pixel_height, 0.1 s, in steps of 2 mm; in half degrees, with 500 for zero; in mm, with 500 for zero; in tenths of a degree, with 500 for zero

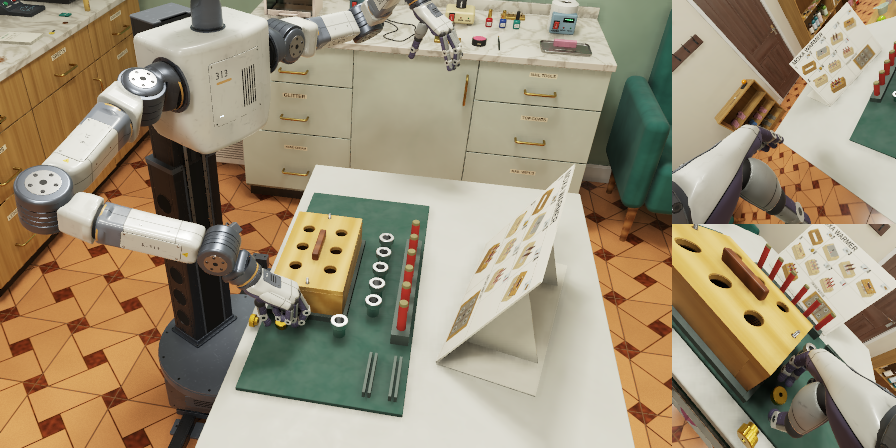R -95 920 953, 0 100 0, 100 0 8, 39, tips 14 19 124, 24 74 125, 6 74 125, -10 40 66, -21 39 59. L 254 617 1590, 0 100 0, -78 0 62, 96, tips 15 12 123, 21 -106 124, 4 -106 125, -13 -107 122, -28 -104 102. Base. Camera 1810, 1 58 81, 100 -2 0

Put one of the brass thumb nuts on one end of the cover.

R280320442500500500499t500500500m500500500r500500500l501501499 L430059596
